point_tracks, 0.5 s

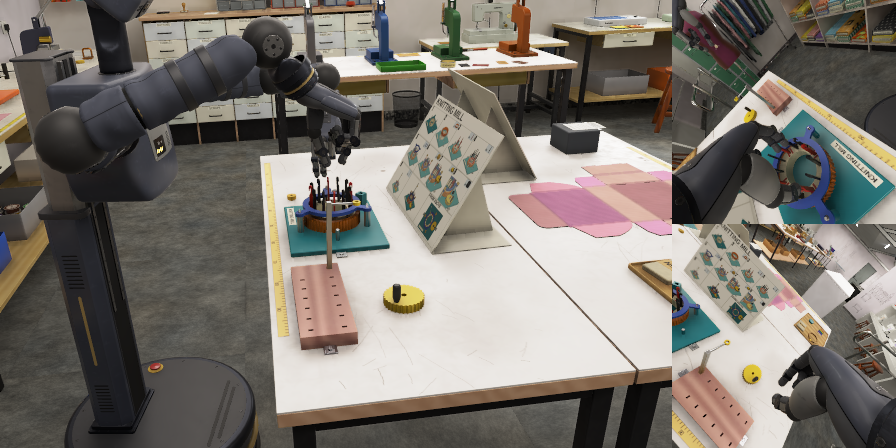R -3 -110 993, 3 91 41, 92 -19 34, 4, tips 15 33 125, 16 61 125, 6 43 74, -10 40 66, -21 39 59. L -36 -143 1475, 6 90 43, 5 -43 90, 56, tips 15 -14 125, 24 -86 126, 6 -84 125, -10 -40 66, -22 -39 60. Base. Camera 629, -3 -91 -41
0: (330.8, 84.3, 0.944)
1: (326.7, 157.9, 0.989)
2: (340.1, 155.8, 0.997)
3: (0.015, 0.033, 0.125)
4: (0.016, 0.061, 0.125)
5: (0.006, 0.043, 0.074)
6: (-0.010, 0.040, 0.066)
7: (-0.021, 0.039, 0.059)
10: (317.3, 117.8, 1.424)
11: (321.7, 160.2, 1.509)
12: (319.5, 170.6, 1.441)
13: (0.015, -0.014, 0.125)
14: (0.024, -0.086, 0.126)
15: (0.006, -0.084, 0.125)
16: (-0.010, -0.040, 0.066)
17: (-0.022, -0.039, 0.060)
base: (0.000, 0.000, 0.000)

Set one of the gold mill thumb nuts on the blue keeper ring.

0: (330.7, 84.2, 0.943)
1: (326.6, 157.9, 0.989)
2: (340.1, 155.7, 0.997)
3: (0.015, 0.032, 0.125)
4: (0.015, 0.061, 0.126)
6: (-0.010, 0.041, 0.065)
7: (-0.022, 0.040, 0.059)
10: (292.2, 115.9, 1.546)
11: (302.9, 157.1, 1.615)
12: (287.6, 162.8, 1.576)
13: (0.015, -0.020, 0.125)
14: (0.024, -0.073, 0.126)
15: (0.006, -0.074, 0.125)
17: (-0.022, -0.039, 0.059)
